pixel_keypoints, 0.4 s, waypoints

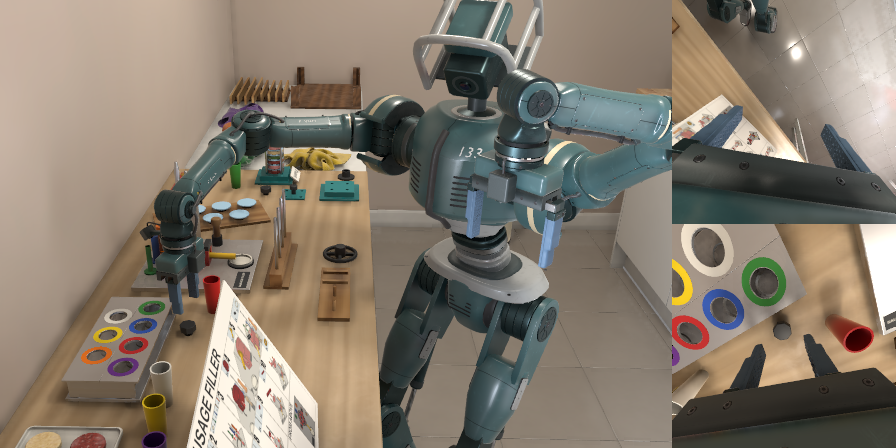R -306 155 1388, 0 90 44, 31 -42 85, 54. L 243 26 957, -1 90 43, 68 32 -66, 110. Base. Camera 826, 1 -90 -43

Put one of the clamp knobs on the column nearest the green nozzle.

R345545504342635504360608504 L680407500 B500500500
